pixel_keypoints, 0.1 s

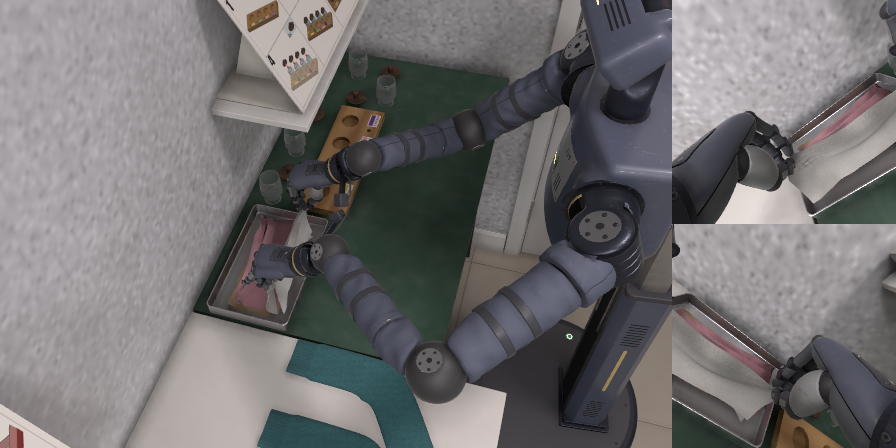R -81 -44 1619, -18 56 81, -96 -29 -1, 0, tips 15 33 123, 21 46 124, 4 44 124, -13 47 122, -28 49 109. L -132 107 1486, -16 54 83, 92 39 -7, 0, tips 17 -41 122, 21 -57 123, 4 -47 126, -12 -47 121, -27 -89 109. Base. Camera 1372, -5 -61 -79

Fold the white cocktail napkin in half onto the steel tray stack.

R470420501468472501457467501t501507498i500495498m500499500r500500500l500501500 L437536509437583508428577508t499497499m500504498r500500500l500499500 B500500500
